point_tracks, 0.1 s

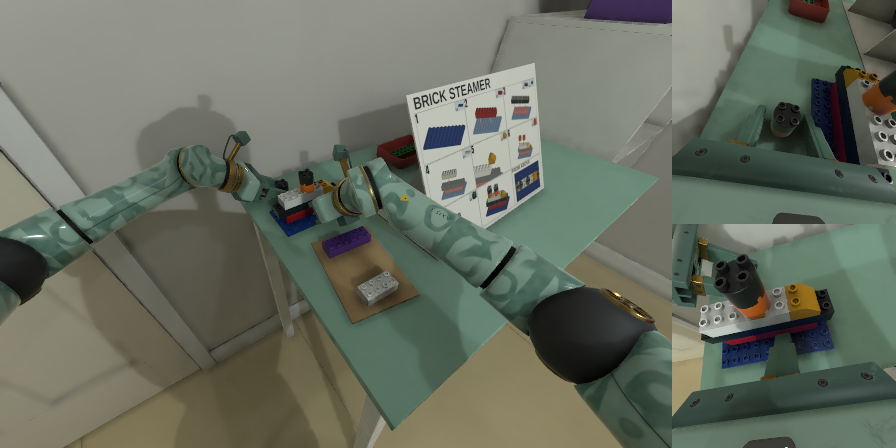R -29 -32 591, -41 11 91, 82 -39 42, 0. L -133 -85 653, 68 11 72, 56 55 -61, 50. Base. Camera 394, 0 -74 -67
0: (345.7, 198.3, 0.483)
1: (318.2, 210.5, 0.587)
2: (325.7, 207.2, 0.596)
10: (235.6, 177.3, 0.566)
11: (288.0, 195.7, 0.632)
12: (275.7, 182.4, 0.675)
base: (0.000, 0.000, 0.000)

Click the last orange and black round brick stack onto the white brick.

0: (345.8, 201.2, 0.489)
1: (318.9, 213.7, 0.593)
2: (326.3, 210.5, 0.602)
10: (235.8, 177.1, 0.568)
11: (284.4, 191.8, 0.645)
12: (279.2, 186.2, 0.664)
